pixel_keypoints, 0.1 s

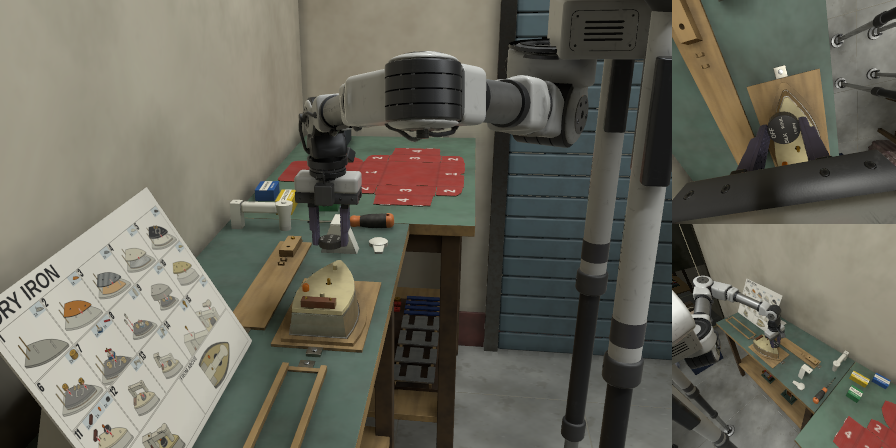R -10 25 1293, 3 93 36, 98 4 -19, 41. Base. Camera 1399, -3 -93 -36

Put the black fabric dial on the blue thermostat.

R489438464477536464506538465 B500500500
